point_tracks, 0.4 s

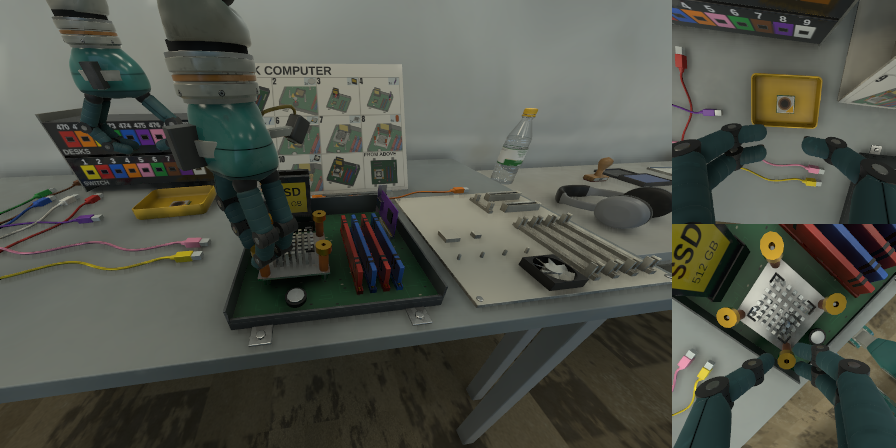R -91 23 260, 0 84 55, 75 36 -55, 20, tips 0 -19 146, 12 18 146, -12 19 147. L -337 -130 402, -3 79 61, 98 -10 17, 33, tips 0 26 130, 12 -24 131, -12 -25 131. Base. Head -8 33. Camera 235, 0 -84 -54
0: (229.6, 134.2, 0.194)
1: (246.9, 236.2, 0.271)
2: (266.3, 250.6, 0.249)
3: (0.000, -0.019, 0.146)
4: (0.012, 0.018, 0.146)
5: (-0.012, 0.019, 0.147)
10: (107.4, 69.6, 0.328)
11: (163.9, 149.7, 0.407)
12: (130.5, 151.1, 0.397)
13: (0.000, 0.026, 0.130)
14: (0.012, -0.024, 0.131)
15: (-0.012, -0.025, 0.131)
base: (0.000, 0.000, 0.000)
head: (-0.141, 0.575)

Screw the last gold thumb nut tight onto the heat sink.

0: (228.6, 134.0, 0.193)
1: (244.4, 241.5, 0.262)
2: (267.6, 245.2, 0.256)
3: (0.000, -0.013, 0.146)
4: (0.012, 0.014, 0.146)
5: (-0.012, 0.014, 0.147)
10: (107.8, 69.5, 0.329)
11: (164.0, 149.7, 0.407)
12: (130.5, 151.0, 0.398)
15: (-0.012, -0.024, 0.131)
